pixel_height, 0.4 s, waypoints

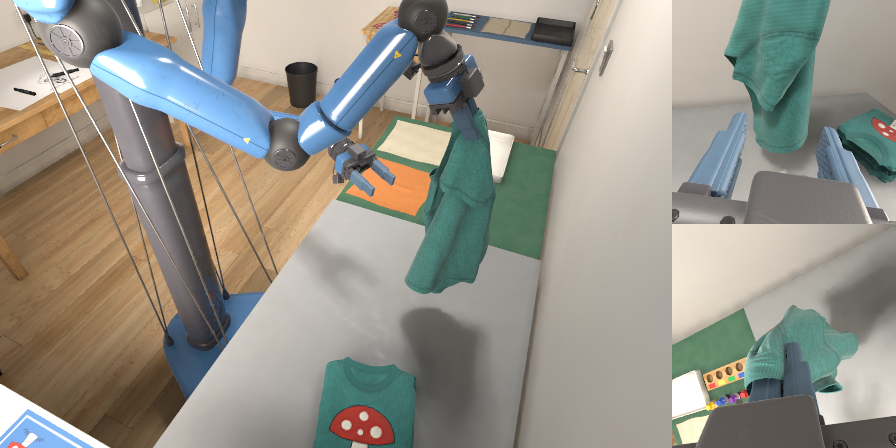R 247 411 688, 51 86 -6, -57 29 -77, 6. L 114 671 867, 63 17 -76, -77 0 -64, 60. Base. Camera 958, 0 68 73, 100 -1 0

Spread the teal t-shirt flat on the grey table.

R472129547511520498494 L382184296498494498500 B500500500
